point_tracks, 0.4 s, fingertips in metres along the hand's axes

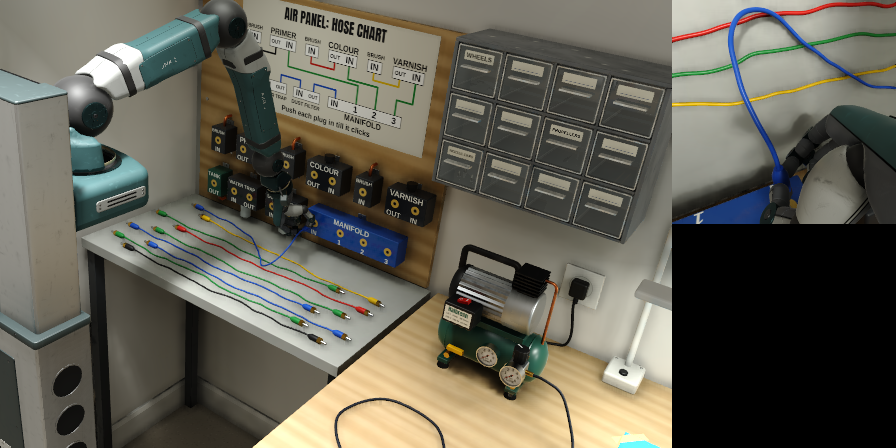R -67 12 1847, 79 44 43, -61 51 60, 3, tips 17 34 106, 18 58 108, 6 45 63. Camera 897, 10 -90 -43
0: (269.8, 206.5, 1.795)
1: (311.3, 225.4, 1.840)
2: (306.0, 229.9, 1.854)
3 thumb: (0.017, 0.034, 0.106)
4 index: (0.018, 0.058, 0.108)
5 middle: (0.006, 0.045, 0.063)

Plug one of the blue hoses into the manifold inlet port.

0: (269.3, 206.7, 1.794)
1: (310.5, 225.9, 1.839)
2: (305.9, 229.8, 1.852)
3 thumb: (0.017, 0.036, 0.105)
4 index: (0.019, 0.054, 0.106)
